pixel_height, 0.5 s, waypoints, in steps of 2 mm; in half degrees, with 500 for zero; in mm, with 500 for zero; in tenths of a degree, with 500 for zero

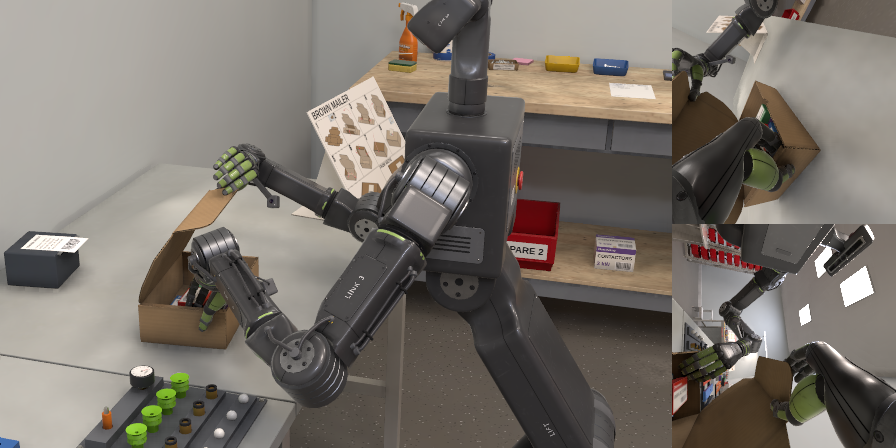R -215 631 1769, -54 23 -81, 58 -60 -55, 38, tips 12 20 124, 21 73 126, 4 74 125, -13 75 122, -28 77 109. L -220 803 1566, -38 92 9, -25 -1 -97, 4, tips 15 -36 124, 20 -55 125, 4 -55 125, -13 -53 121, -28 -53 109. Base. Camera 1704, 0 36 93, 100 -1 0

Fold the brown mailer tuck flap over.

R220196533506500523504t495498499i501503500m500499499r500500500l500500500 L206324447499500499496t501475489i500514494m500506497r501504499l501500500 B500500500
